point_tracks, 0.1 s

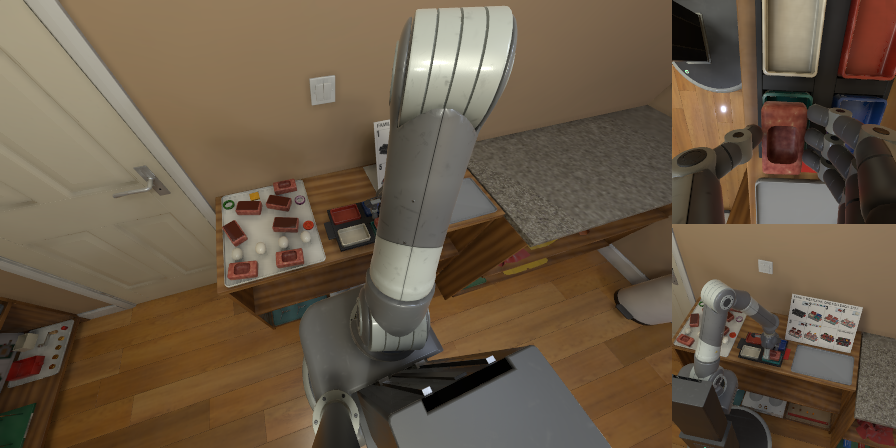R 187 -14 858, 0 55 84, -29 -80 52, 49, tips 0 -37 176, 30 35 178, 0 35 178, -30 35 178. Base. Camera 789, 0 -55 -84
0: (391.9, 198.6, 0.758)
1: (389.1, 226.6, 0.840)
2: (381.7, 211.9, 0.876)
3: (0.000, -0.037, 0.176)
4: (0.030, 0.035, 0.178)
5: (0.000, 0.035, 0.178)
6: (-0.030, 0.035, 0.178)
base: (0.000, 0.000, 0.000)

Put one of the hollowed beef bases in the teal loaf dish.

0: (391.8, 198.7, 0.760)
1: (388.3, 225.0, 0.846)
2: (382.5, 213.6, 0.875)
3: (0.000, -0.029, 0.174)
4: (0.030, 0.030, 0.177)
5: (0.000, 0.030, 0.177)
6: (-0.030, 0.030, 0.177)
base: (0.000, 0.000, 0.001)
